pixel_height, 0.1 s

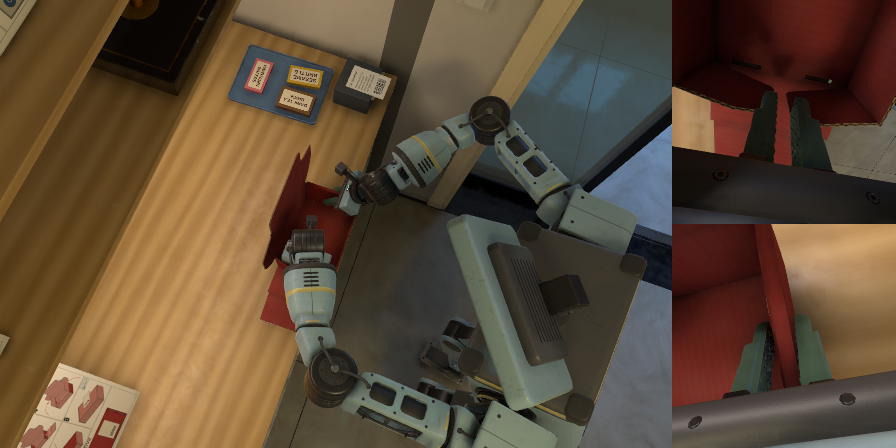R 94 1555 633, -56 81 18, 33 2 94, 19. L 30 1516 419, 0 100 0, 94 1 -34, 13. Base. Camera 1591, 7 94 34, 100 -7 0

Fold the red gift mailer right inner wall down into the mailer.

R329196034502501498481 L304268074 B500500500
